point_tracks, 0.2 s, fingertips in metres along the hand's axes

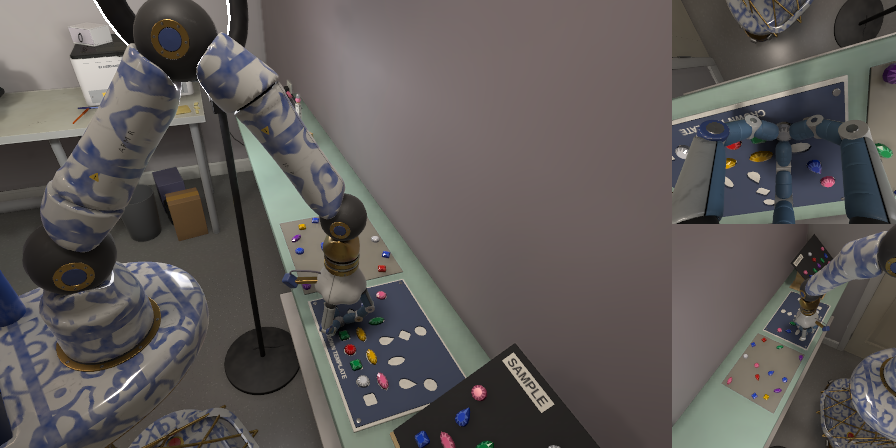R 7 190 770, -2 80 60, 45 -53 72, 15, tips 0 -15 132, 14 8 132, -13 7 132. Base. Camera 1467, 1 -80 -60
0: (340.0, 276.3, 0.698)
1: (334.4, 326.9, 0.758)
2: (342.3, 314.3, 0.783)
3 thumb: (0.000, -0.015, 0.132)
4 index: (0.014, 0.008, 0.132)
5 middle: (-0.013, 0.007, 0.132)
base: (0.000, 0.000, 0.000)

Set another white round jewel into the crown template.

0: (339.9, 277.9, 0.700)
1: (336.0, 325.4, 0.766)
2: (340.6, 318.1, 0.780)
3 thumb: (0.000, -0.013, 0.130)
4 index: (0.010, 0.006, 0.130)
5 middle: (-0.010, 0.004, 0.129)
